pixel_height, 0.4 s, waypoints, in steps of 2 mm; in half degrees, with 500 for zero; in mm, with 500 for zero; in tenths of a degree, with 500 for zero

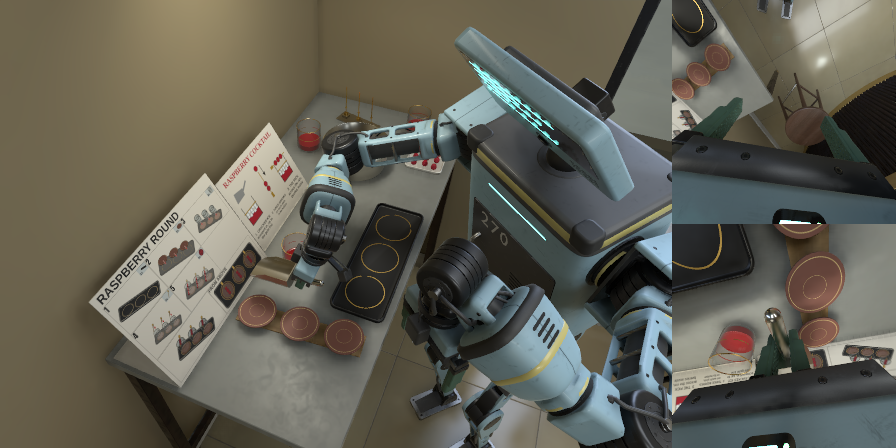R -72 994 728, -27 96 11, -36 0 -93, 15. L 154 722 390, 0 100 0, 43 0 -90, 110. Base. Camera 1970, 1 74 68, 100 -1 0

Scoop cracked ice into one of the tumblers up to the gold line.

R301241502498517495485 L427351624500500500500 B500500500
